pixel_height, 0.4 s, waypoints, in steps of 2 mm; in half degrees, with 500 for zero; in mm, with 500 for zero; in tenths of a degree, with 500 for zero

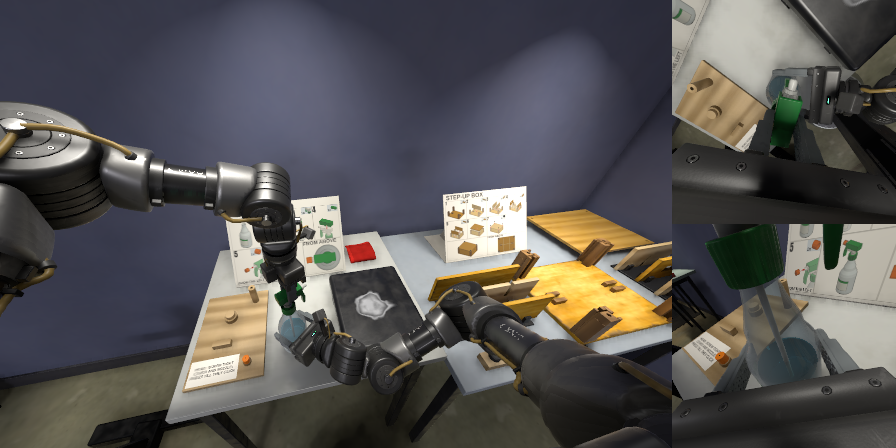R -129 605 348, -75 32 58, 61 0 79, 75. L -117 455 347, -1 100 0, 62 0 -78, 25. Base. Camera 1504, 0 58 81, 100 0 0

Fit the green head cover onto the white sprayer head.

R289324450500499500494 L288293521500500500475 B500500500
